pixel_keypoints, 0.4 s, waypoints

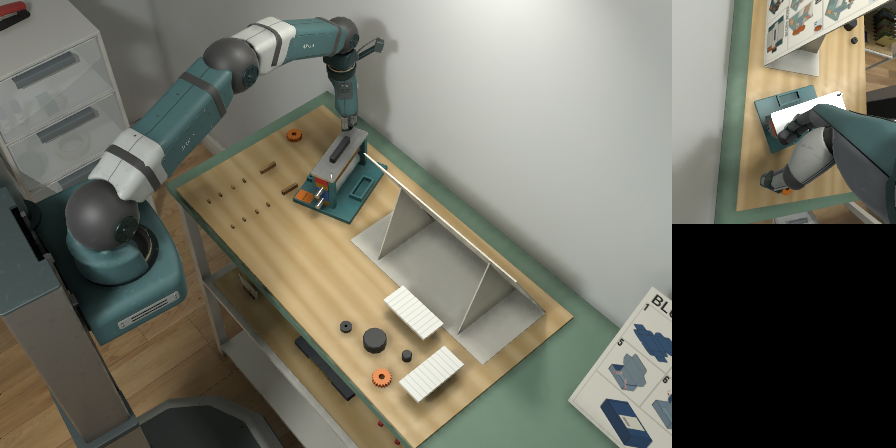R 30 -278 1867, 1 2 100, 2 100 -2, 61, tips 15 9 125, 21 85 125, 5 86 125. Base. Camera 1467, -2 -62 -78

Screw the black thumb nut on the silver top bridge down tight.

R503311505522300501510353503t500500500i501511499m499501501 B500500500
